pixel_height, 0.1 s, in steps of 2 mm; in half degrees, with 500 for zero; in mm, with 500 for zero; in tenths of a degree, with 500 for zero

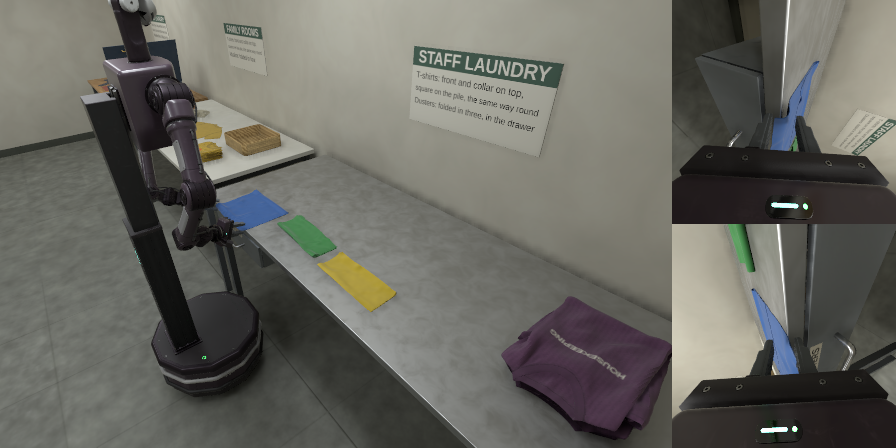R -441 880 1373, 50 35 79, -31 93 -22, 29. L -607 881 1591, 90 36 24, 31 -92 22, 33. Base. Camera 1693, -2 54 84, 100 4 0

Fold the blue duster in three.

R240227408500500500497 L215203408500501500498 B500500500
